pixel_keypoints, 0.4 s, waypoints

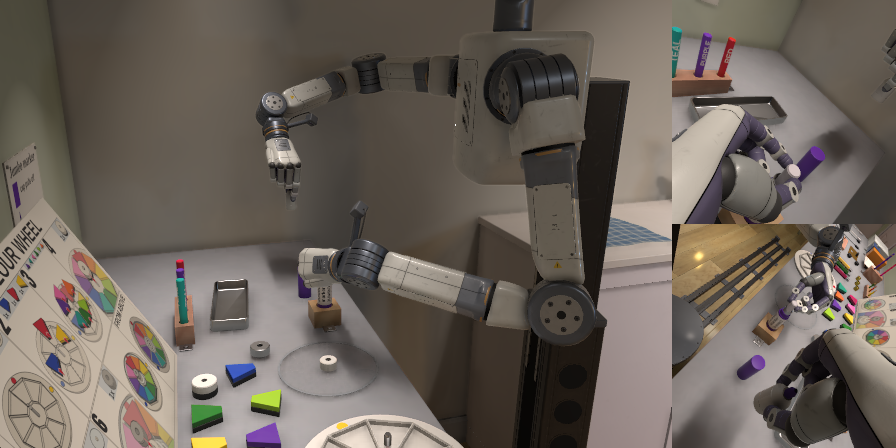R -112 -73 1390, 0 96 30, 35 28 -89, 10, tips 16 30 124, 16 65 125, 7 45 63, -10 43 56, -22 42 51. L -25 82 1186, 13 15 98, 99 4 -14, 3, tips 15 -34 123, 16 -60 124, 6 -43 69, -10 -40 61, -21 -39 56. Camera 568, 0 -95 -30

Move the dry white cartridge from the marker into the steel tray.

R453382500452453497455455503t502517494i502483495m500499501r500499500l501500500 L476475473490492476483491475t501487497i502513496m500500494r500499496l500499496
